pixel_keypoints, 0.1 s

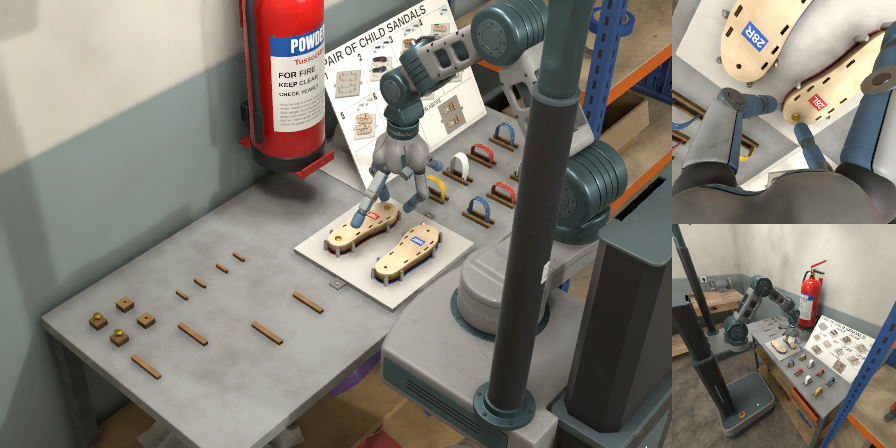R 121 -48 1938, -1 77 64, -74 -44 52, 39, tips 0 -24 157, 124 0 138, 0 33 162, -124 0 138. Base. Camera 1263, 0 -77 -63

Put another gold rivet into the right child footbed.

R564383498571466499550450497i500500500m500492496r500500500 B500500500
